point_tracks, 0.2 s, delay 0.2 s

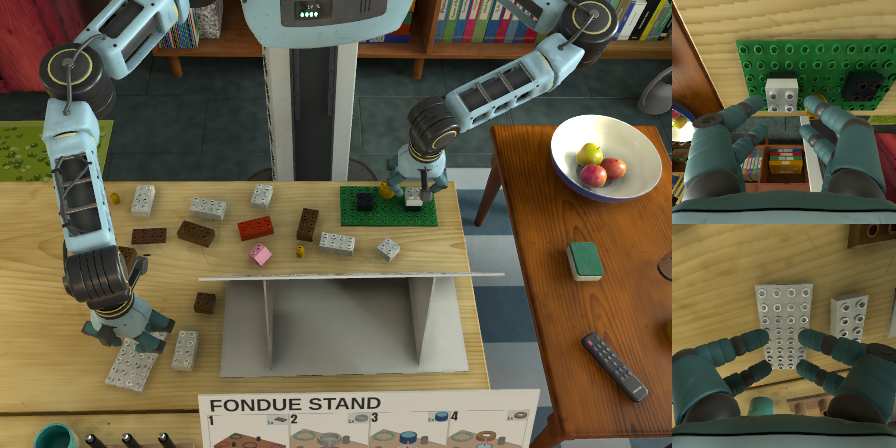R -332 190 1018, -4 56 83, 97 22 -11, 24, tips 19 -21 109, 19 20 109, -19 20 109, -19 -21 109. L 152 -80 1202, -3 38 93, -100 -1 -3, 40, tips 19 28 131, 19 -28 131, -19 -27 131, -19 27 131. Base. Camera 1001, 4 -56 -83
0: (116.0, 305.5, 0.918)
1: (122.2, 334.5, 1.020)
2: (147.3, 341.0, 1.015)
3: (0.019, -0.021, 0.109)
4: (0.019, 0.020, 0.109)
5: (-0.019, 0.020, 0.109)
6: (-0.019, -0.021, 0.109)
10: (422.7, 152.4, 1.091)
11: (397.2, 181.7, 1.201)
12: (427.9, 182.2, 1.203)
13: (0.019, 0.028, 0.131)
14: (0.019, -0.028, 0.131)
15: (-0.019, -0.027, 0.131)
16: (-0.019, 0.027, 0.131)
base: (0.000, 0.000, 0.000)

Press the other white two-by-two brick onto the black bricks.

0: (116.2, 305.5, 0.918)
1: (122.3, 334.4, 1.020)
2: (147.5, 341.0, 1.016)
10: (410.1, 175.7, 1.030)
11: (380.6, 211.2, 1.132)
12: (409.1, 200.3, 1.148)
15: (-0.019, -0.028, 0.131)
